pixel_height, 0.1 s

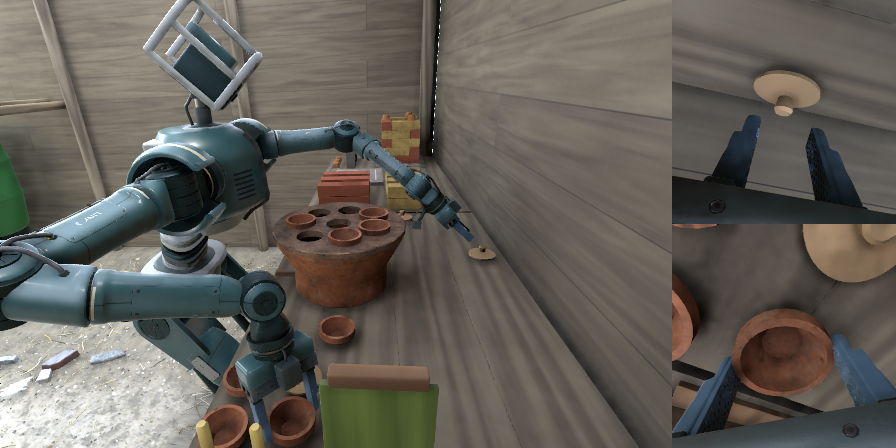R -95 490 403, 13 98 -15, 78 0 63, 75. L 369 449 971, 71 70 -7, 10 1 100, 40. Base. Camera 527, -2 38 92, 100 5 0

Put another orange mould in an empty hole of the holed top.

R290401059500499500490 B500500500
